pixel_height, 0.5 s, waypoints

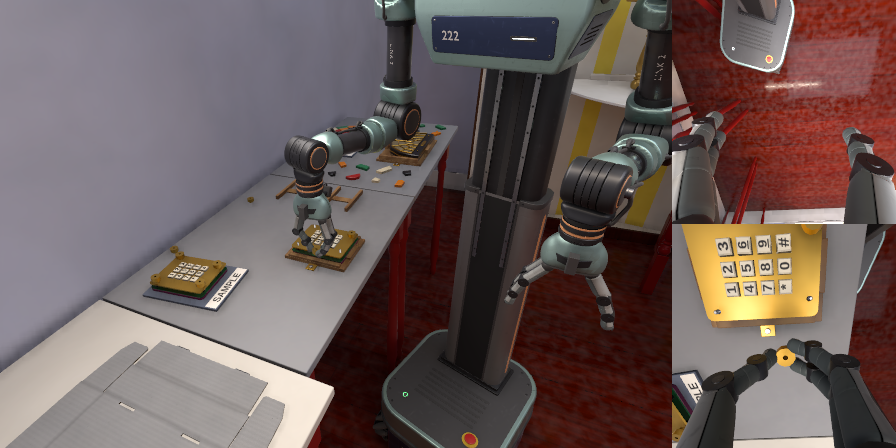R -79 544 777, 0 100 0, 90 0 -43, 10, tips 0 -15 145, 12 12 147, -12 13 146. L 352 506 510, 0 100 0, 85 0 -52, 126, tips 0 75 145, 12 -74 147, -12 -74 147. Base. Camera 621, -3 53 85, 100 6 0

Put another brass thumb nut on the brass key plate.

R336239074501394500490t500513495i500488495m500491496 L556306115500500500500 B500500500
